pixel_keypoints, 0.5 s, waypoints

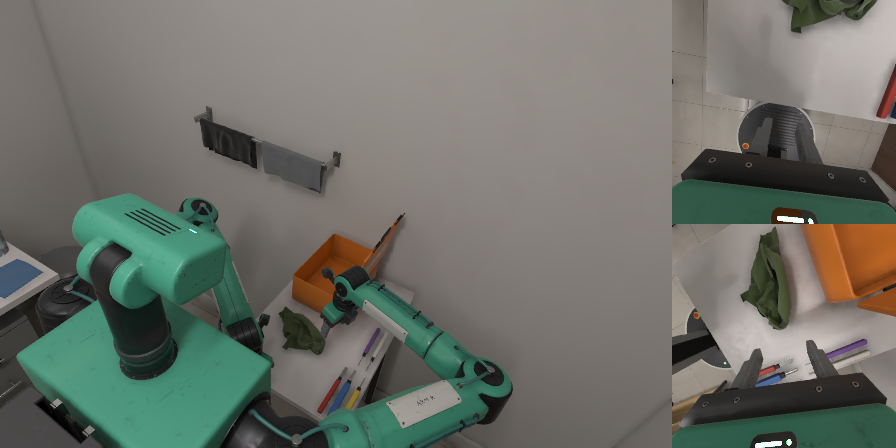R -8 295 1135, -24 70 67, 69 -37 63, 65. L -218 408 1066, -2 70 72, 87 37 -32, 35. Base. Camera 1063, 10 -79 -61

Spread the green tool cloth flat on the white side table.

R495599529476642534498632515 L418681516433715518417701518 B500500500
